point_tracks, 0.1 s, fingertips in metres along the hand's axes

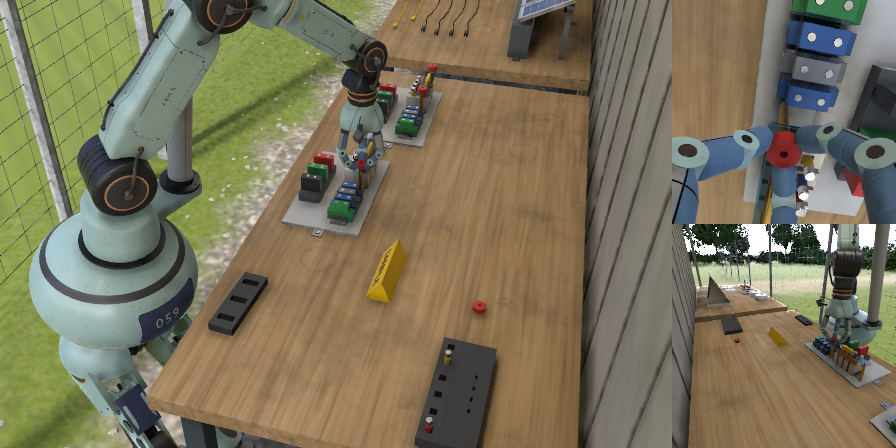R 55 -134 1573, 1 80 60, -81 -35 47, 18, tips 0 -17 146, 15 9 146, -15 8 145. Base. Camera 935, 0 -80 -60
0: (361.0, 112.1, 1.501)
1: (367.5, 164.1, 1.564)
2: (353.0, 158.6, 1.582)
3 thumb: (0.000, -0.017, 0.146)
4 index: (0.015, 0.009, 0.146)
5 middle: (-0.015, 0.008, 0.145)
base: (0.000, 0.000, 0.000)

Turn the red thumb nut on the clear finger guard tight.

0: (360.8, 111.8, 1.500)
1: (362.7, 163.5, 1.564)
2: (357.7, 158.3, 1.581)
3 thumb: (0.000, 0.002, 0.136)
4 index: (-0.010, -0.006, 0.129)
5 middle: (0.009, -0.005, 0.130)
